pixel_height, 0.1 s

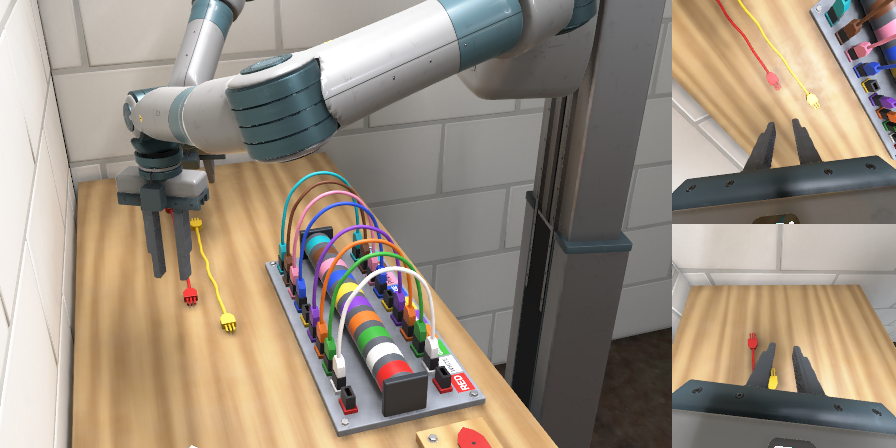R -288 610 1386, -4 76 65, 100 0 6, 32. L -266 597 987, 0 100 -4, 98 0 -19, 32. Base. Camera 710, 0 46 89, 100 1 0

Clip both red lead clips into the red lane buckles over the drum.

R173174090525478504500 L162268111480475503500 B500500500
